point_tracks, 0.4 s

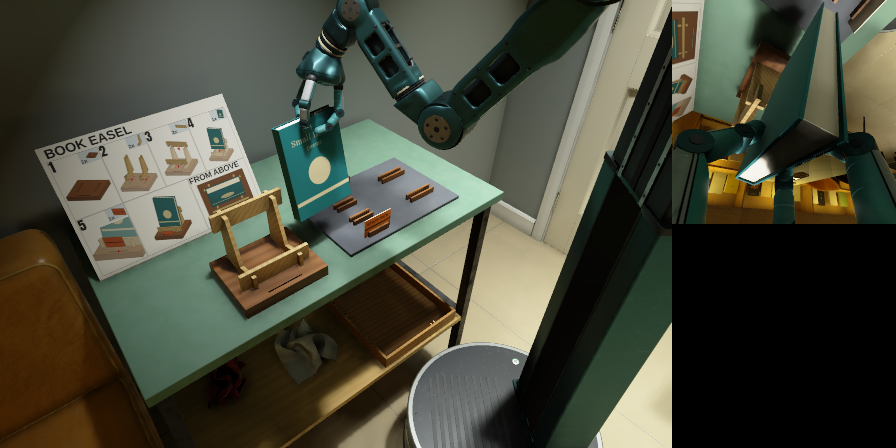R -52 -196 948, -20 96 20, 64 28 -71, 25, tips 0 -28 152, 14 8 148, -15 8 149. Base. Camera 1526, -3 -77 -63
0: (321.3, 67.5, 0.925)
1: (303.2, 126.1, 0.964)
2: (316.3, 129.0, 0.932)
3: (0.000, -0.028, 0.152)
4: (0.014, 0.008, 0.148)
5: (-0.015, 0.008, 0.149)
base: (0.000, 0.000, 0.000)

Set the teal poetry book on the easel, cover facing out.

0: (287.9, 86.9, 0.852)
1: (271.0, 150.0, 0.884)
2: (279.1, 152.6, 0.862)
3: (0.000, -0.003, 0.140)
4: (0.010, -0.005, 0.143)
5: (-0.009, -0.007, 0.142)
